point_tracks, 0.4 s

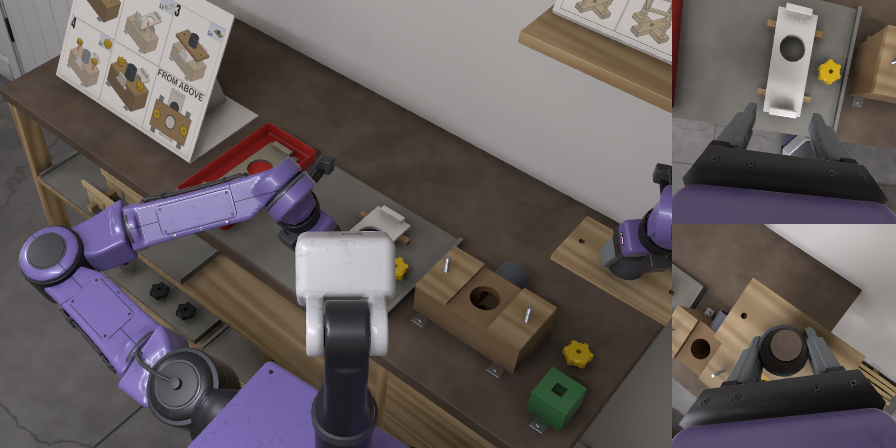R 450 47 1376, -4 27 96, 100 -5 6, 58. L -23 37 1462, 25 42 87, 75 48 -45, 74. Base. Camera 1199, 1 -68 -73
0: (658.2, 233.6, 1.261)
1: (603.1, 255.3, 1.374)
2: (652.6, 252.4, 1.378)
10: (300.1, 214.3, 1.357)
11: (342.8, 260.0, 1.441)
12: (299.7, 231.4, 1.483)
base: (0.000, 0.000, 0.000)

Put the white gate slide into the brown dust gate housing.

0: (658.3, 233.5, 1.260)
1: (606.4, 254.9, 1.374)
2: (649.6, 252.5, 1.377)
10: (303.4, 232.6, 1.392)
11: (345.0, 276.1, 1.476)
12: (302.8, 247.8, 1.518)
